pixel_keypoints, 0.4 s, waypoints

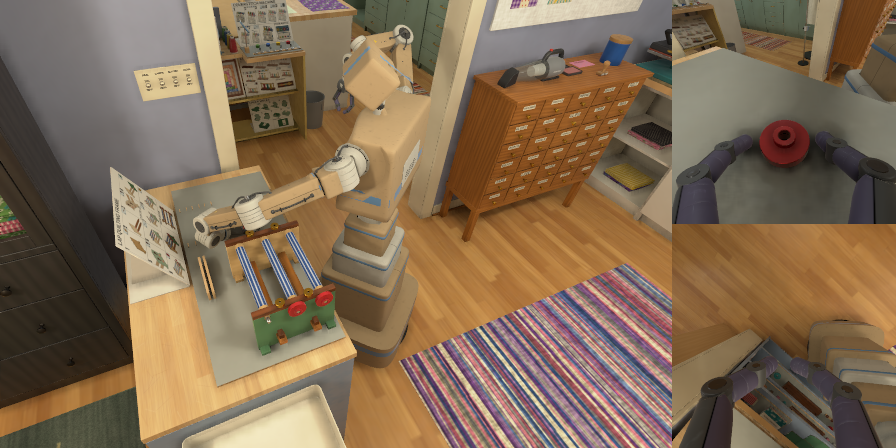R 28 -525 1823, -18 66 73, 87 45 -19, 13, tips 0 -15 146, 0 14 147. L -347 3 1571, 38 -16 91, 89 33 -31, 66, tips 0 42 146, 0 -41 146. Base. Camera 1116, 3 -73 -69

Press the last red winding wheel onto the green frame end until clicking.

R510293500501325501509331499i500500500 L394508503421504504405496502i500500500 B500500500
